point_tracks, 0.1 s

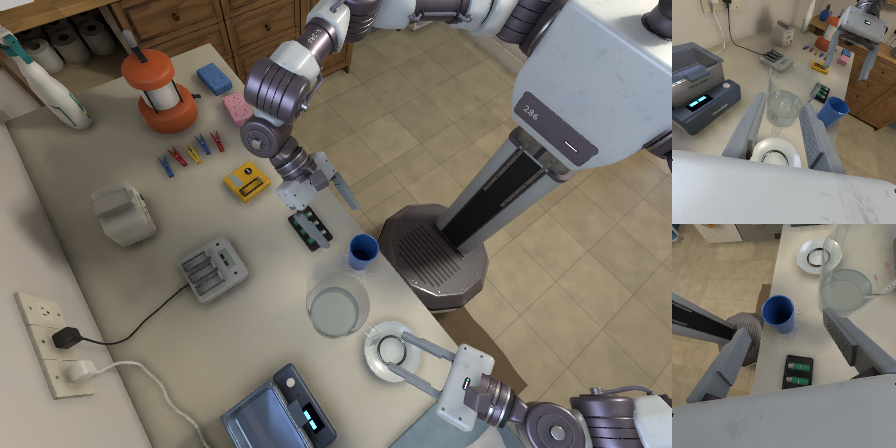R 6 -2 668, 54 69 48, -57 72 -40, 98. L 102 212 551, -85 -33 42, 50 -78 39, 44. Camera 760, 7 -41 -91
0: (303.2, 177.3, 0.611)
1: (353.8, 201.8, 0.692)
2: (320.9, 243.5, 0.645)
10: (468.2, 387.6, 0.501)
11: (403.4, 331.9, 0.564)
12: (387.3, 367.1, 0.539)

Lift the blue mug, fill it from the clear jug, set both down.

0: (303.9, 176.7, 0.634)
1: (353.4, 200.5, 0.713)
2: (321.0, 240.7, 0.668)
10: (457.6, 392.3, 0.517)
11: (401.2, 330.3, 0.572)
12: (381.6, 362.5, 0.548)
